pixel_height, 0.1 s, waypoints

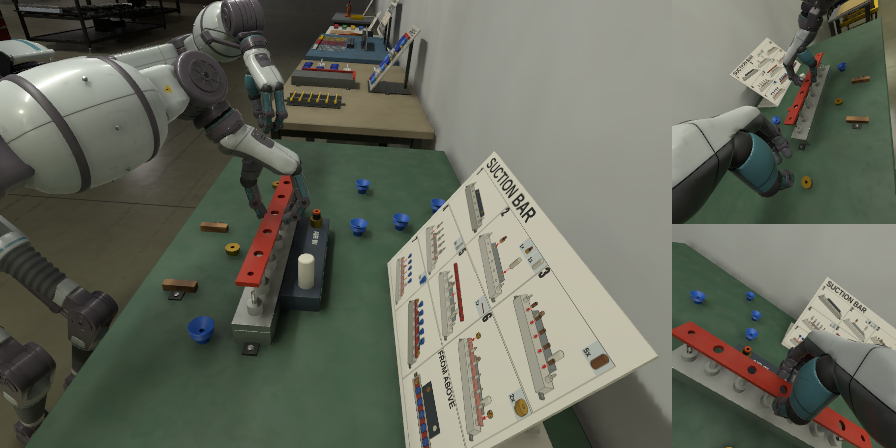R -95 370 610, 0 100 0, 100 0 -4, 28, tips 22 33 153, 34 82 154, 8 82 154. L -159 312 935, 0 100 1, -66 0 75, 18, tips 21 -39 153, 34 -77 155, 9 -77 154. Base. Camera 497, 3 54 84, 100 -5 0

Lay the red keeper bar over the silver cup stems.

R274212121500500500485t502520495i499490498m500489496 L265122185500500500501t500501500i500500500m500500500 B500500500
